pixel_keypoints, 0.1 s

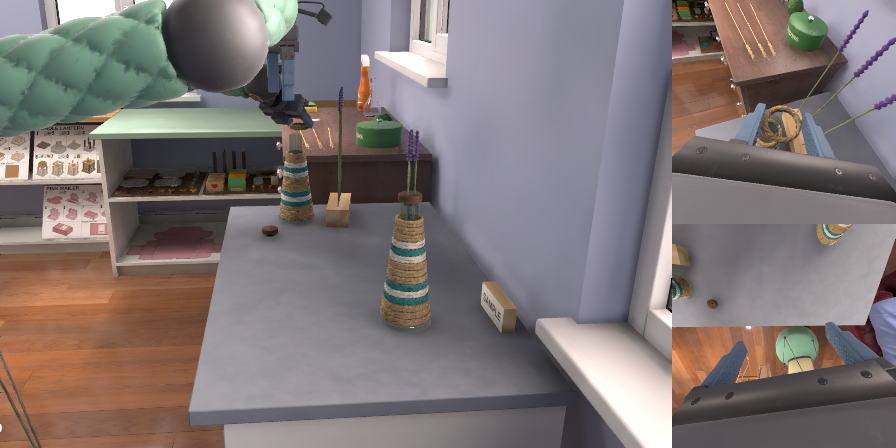R -105 -255 1214, 0 94 33, 31 31 -90, 110. L -96 -267 1672, 36 30 88, 90 15 -41, 50. Base. Camera 574, 0 -94 -33

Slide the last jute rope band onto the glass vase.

R443201500 L440316507469349507449345505 B500500500
